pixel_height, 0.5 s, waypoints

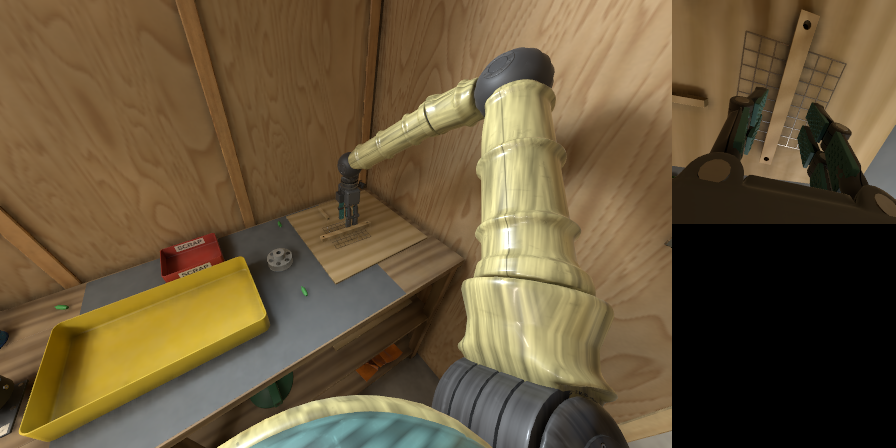R 49 598 772, 0 100 -1, 44 -1 -90, 48. Base. Head -31 39. Camera 682, 0 63 78, 100 0 0

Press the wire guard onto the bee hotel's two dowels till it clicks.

R347219075501500500500 B500500500
